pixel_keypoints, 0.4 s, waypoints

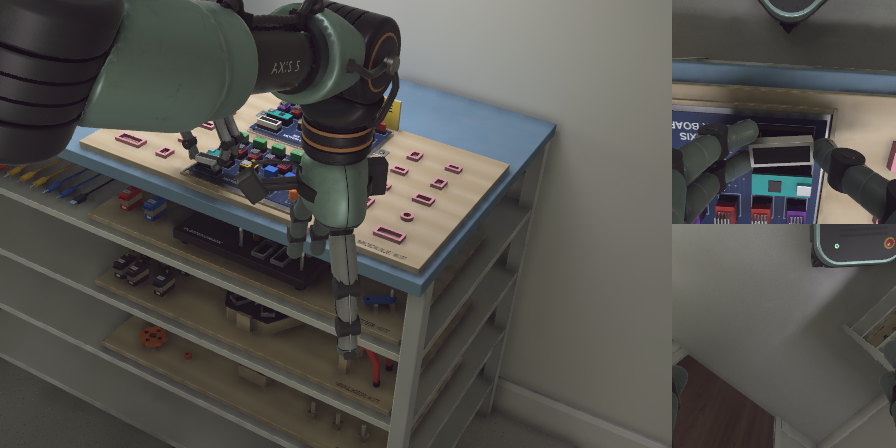R -10 59 842, -7 83 55, -26 -55 79, 126, tips 0 -75 146, 12 74 147, -12 74 147. L -212 -113 1502, -5 84 54, -87 -30 39, 36, tips 0 27 145, 12 -25 146, -12 -28 147. Base. Camera 1584, 6 -83 -55

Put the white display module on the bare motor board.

R497428500510671500470527500 L369297501362391498380400503t500492498i500504499m500509498 B500500500
